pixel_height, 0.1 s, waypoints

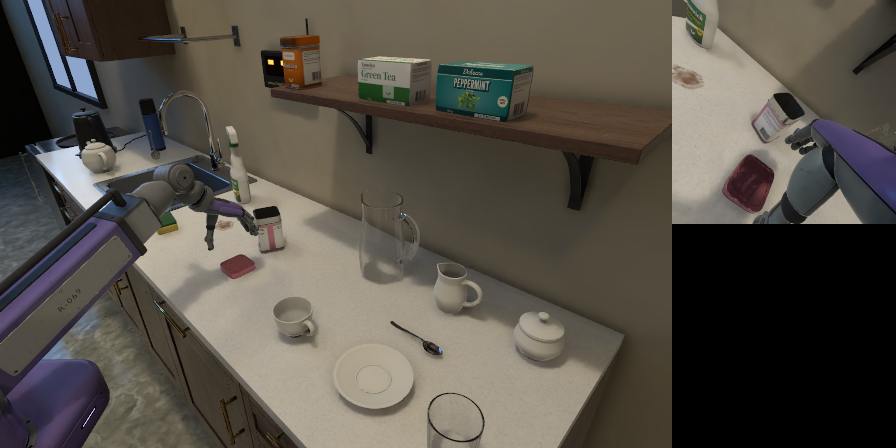R -300 513 914, 0 100 0, 74 0 67, 93, tips 15 -10 122, 21 103 119, 4 105 123, -13 105 119, -28 102 98. Camera 619, -2 47 88, 100 5 0

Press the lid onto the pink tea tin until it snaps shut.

R233250060500500500500t500500500
